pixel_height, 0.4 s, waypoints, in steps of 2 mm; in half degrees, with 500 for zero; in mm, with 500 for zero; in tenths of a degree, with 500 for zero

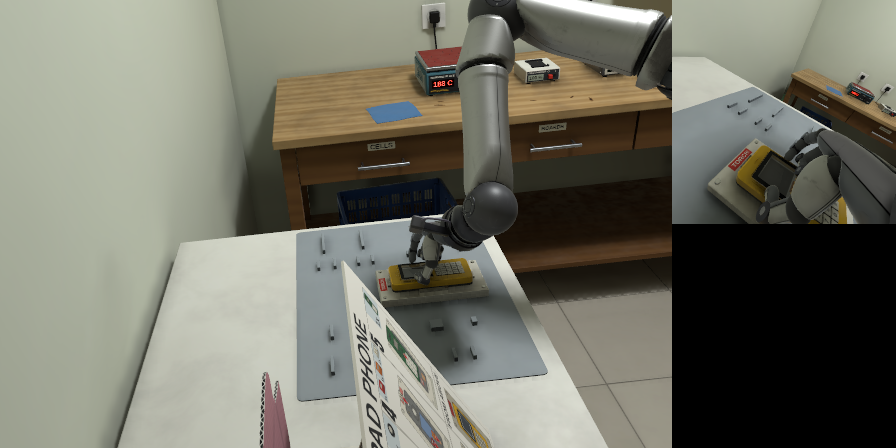R 71 564 809, -43 90 -4, -8 0 100, 24, tips 14 14 91, 14 63 91, 6 38 53, -8 36 47. Base. Camera 1418, -5 50 87, 100 9 0

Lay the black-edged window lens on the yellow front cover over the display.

R413270427500500500504t499497500i500503500m500500500r500500500 B500500500
